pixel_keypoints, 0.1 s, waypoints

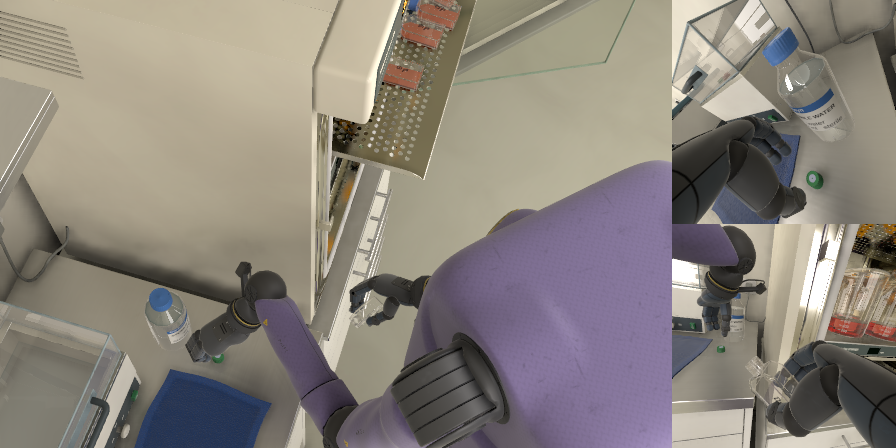R 55 166 1628, -52 62 58, -68 -71 16, 19, tips 17 22 105, 26 57 106, 7 57 106. L -218 224 1598, -3 48 88, 88 -41 25, 41, tips 17 -12 105, 26 -68 106, 7 -68 106. Camera 2505, 3 -48 -88

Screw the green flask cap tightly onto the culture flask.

R563574500532637501524623499t502524492i500484494m500492498 L375652518396676517367697518t500499500i500500500m500500500
